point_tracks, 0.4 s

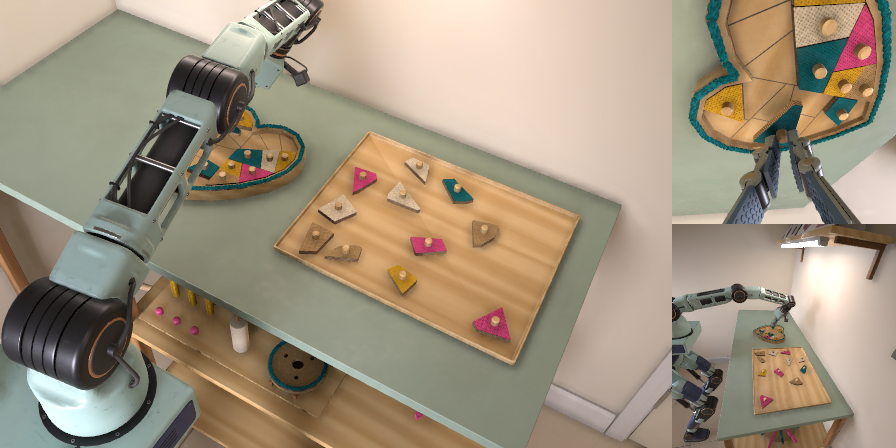R -225 -223 1350, -57 58 58, 7 75 -66, 13. Base. Camera 974, 4 -66 -75
0: (253.0, 69.4, 1.280)
1: (223.4, 106.7, 1.361)
2: (222.8, 117.0, 1.340)
base: (0.000, 0.000, 0.000)

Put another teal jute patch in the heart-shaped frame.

0: (253.3, 73.0, 1.289)
1: (223.7, 111.1, 1.366)
2: (223.1, 117.5, 1.353)
